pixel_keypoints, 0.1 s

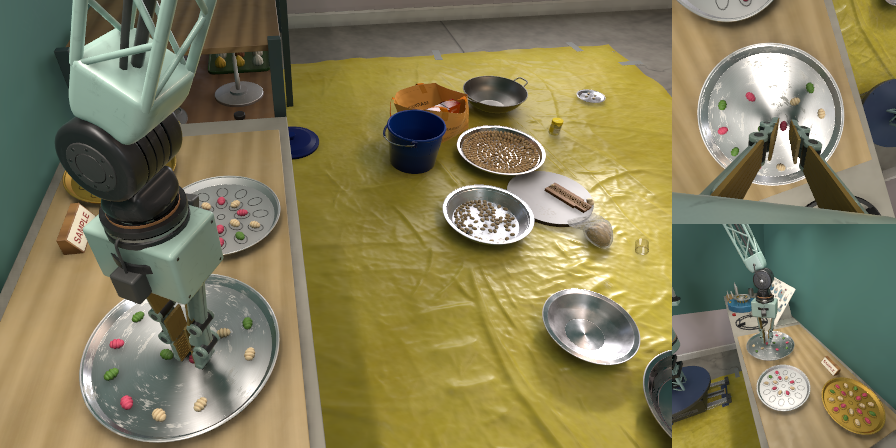R -202 172 712, 1 74 68, 92 26 -29, 22. Camera 658, 0 -73 -68

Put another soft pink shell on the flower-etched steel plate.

R338603507344677506369692506
